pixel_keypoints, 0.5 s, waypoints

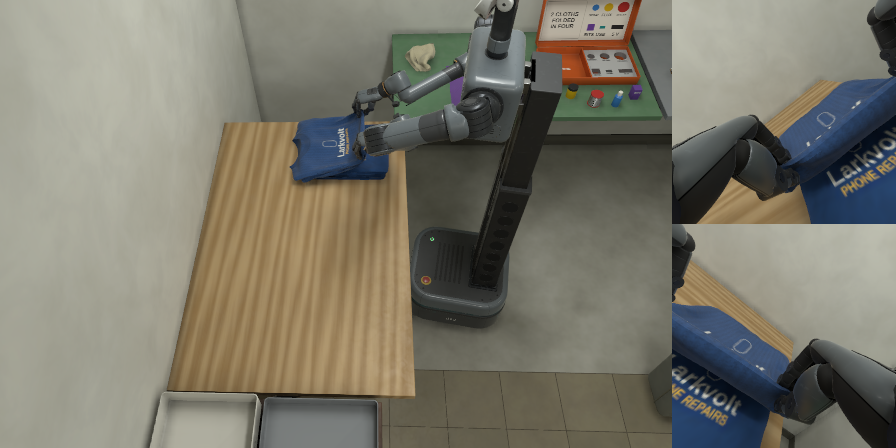R 99 -455 2318, -25 56 79, -97 -17 -19, 3, tips 12 32 124, 24 50 125, 6 52 126, -13 50 122. L 98 -283 2199, -24 56 79, 97 16 18, 4, tips 21 -31 124, 24 -52 125, 6 -51 124, -13 -48 121. Base. Camera 1758, -5 -58 -81

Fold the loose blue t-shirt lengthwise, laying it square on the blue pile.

R540312512531344511529343512t508532487i498481491m500489494r500497499 L541369512534400511531399512t499470488i499521490m500508495r500500500 B500500500
